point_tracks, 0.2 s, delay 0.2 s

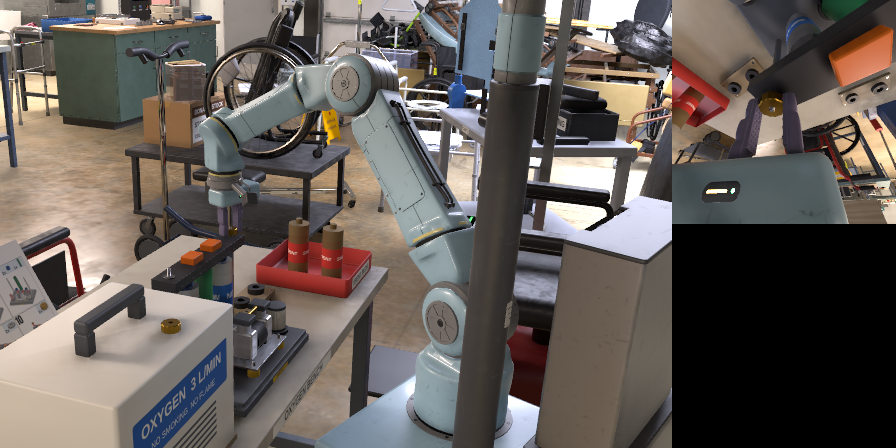R -220 10 1473, -3 95 32, -63 23 -74, 25. Base. Camera 735, 4 -95 -32
0: (224.0, 169.8, 1.435)
1: (233.1, 225.6, 1.489)
2: (216.5, 230.7, 1.456)
base: (0.000, 0.000, 0.000)

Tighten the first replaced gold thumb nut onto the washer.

0: (222.0, 168.9, 1.445)
1: (233.2, 227.2, 1.483)
2: (212.9, 226.4, 1.484)
